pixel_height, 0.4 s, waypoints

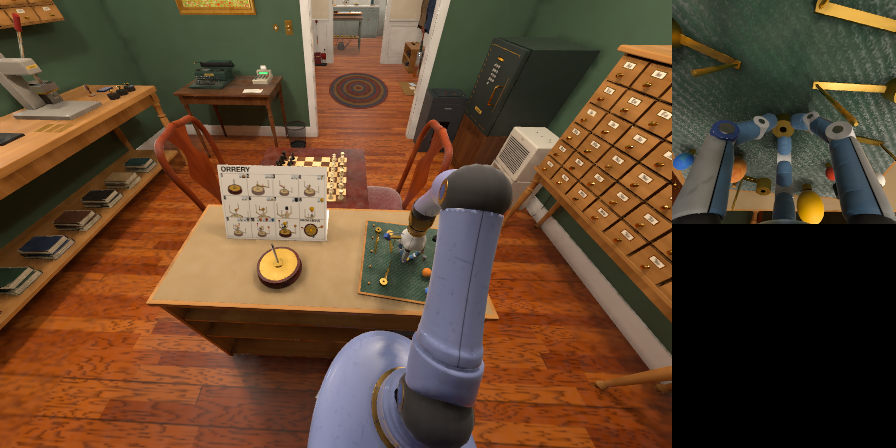R 265 711 485, 0 100 0, 53 0 85, 19, tips 0 -18 146, 15 9 146, -15 9 147. Base. Camera 740, 0 74 68, 100 0 0

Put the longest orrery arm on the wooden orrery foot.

R407249072500500500484t500514494i483489490m519488489 B500500500
